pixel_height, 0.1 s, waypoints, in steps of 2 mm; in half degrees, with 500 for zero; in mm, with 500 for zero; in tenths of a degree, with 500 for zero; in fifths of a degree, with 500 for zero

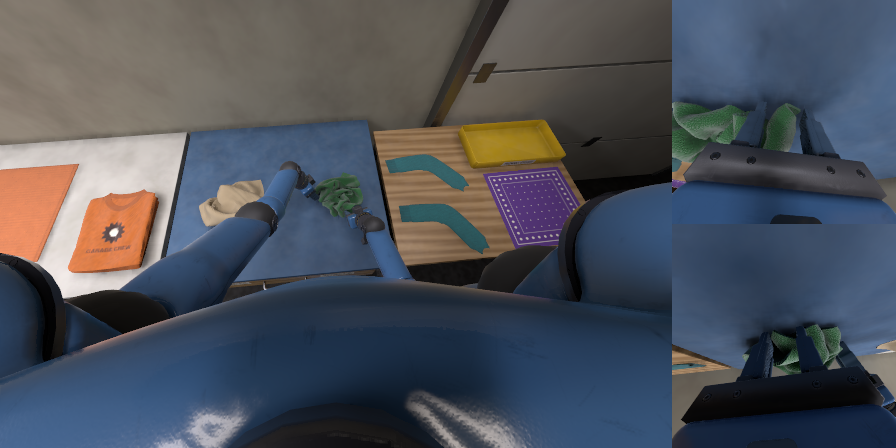R 68 882 424, -27 74 61, -91 0 -41, 35. L -107 885 525, 26 95 17, -56 0 83, 48. Base. Head -6 67. Camera 1704, 0 92 39, 100 0 0

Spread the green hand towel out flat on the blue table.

R351211411499501500500 L311192409500500500500 B500500500
